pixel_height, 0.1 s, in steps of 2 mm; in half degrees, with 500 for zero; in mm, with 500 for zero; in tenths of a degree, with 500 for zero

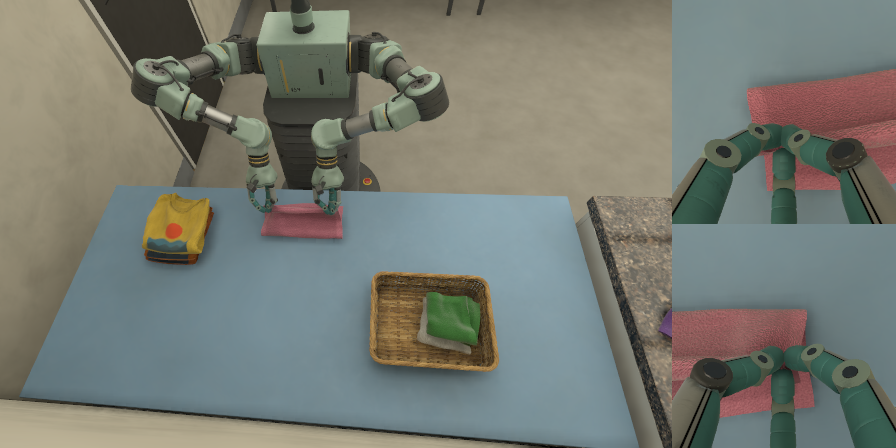R -286 940 605, -4 89 -46, -82 24 53, 3, tips 0 -8 147, 7 4 147, -10 5 144. L -86 941 589, -4 89 -46, -95 -17 -26, 0, tips 0 4 147, 5 -4 148, -12 -7 146. Base. Camera 1835, -6 87 49, 100 7 0

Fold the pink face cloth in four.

R266204445499500500538t500532476i462478461m532482471 L328206444499500500548t500467474i462523458m538522466
